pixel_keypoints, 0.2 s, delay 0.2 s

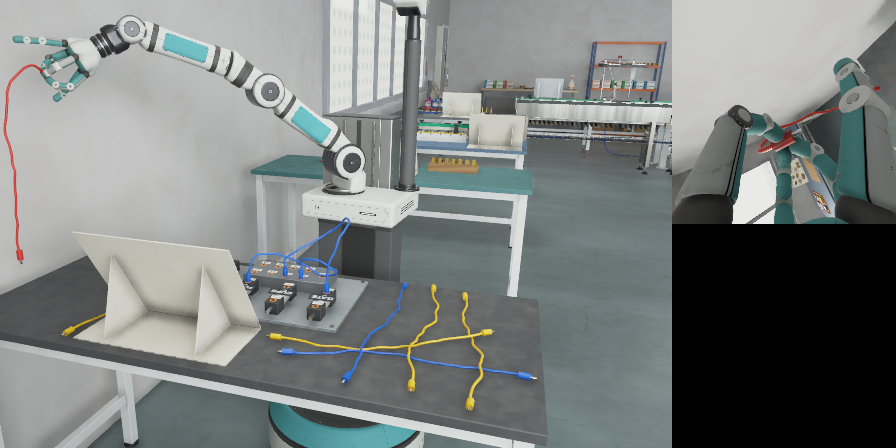R -743 -373 1432, -78 57 -28, 62 60 -52, 11, tips 0 -14 132, 89 -29 145, 9 11 133, -8 11 132, -97 -31 142. Base. Camera 1499, 1 -96 -29

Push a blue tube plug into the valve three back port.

R251246500207276498210282502t500514490i500500500m501488494r502483485l500500500 B500500500
